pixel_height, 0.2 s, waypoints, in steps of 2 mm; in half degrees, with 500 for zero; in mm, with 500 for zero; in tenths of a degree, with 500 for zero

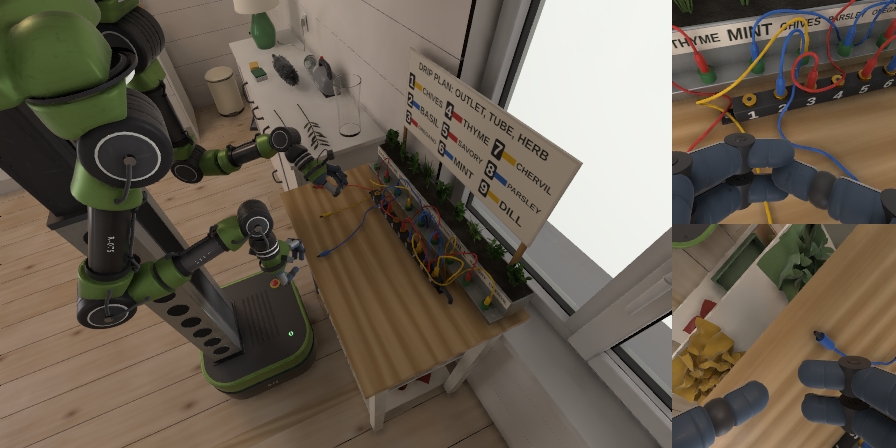R -175 767 500, 33 87 37, 21 -45 87, 18, tips 0 -18 129, 12 17 130, -12 17 130. L -33 716 750, 73 68 7, 5 5 -100, 0, tips 0 2 127, 12 -3 129, -12 -3 130. Base. Camera 1608, -7 77 64, 100 9 0

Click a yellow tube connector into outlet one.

R298263421500500500499t500500500i500500500m500500500 L333191436489491538501t500503501i500497501m500498500 B500501500
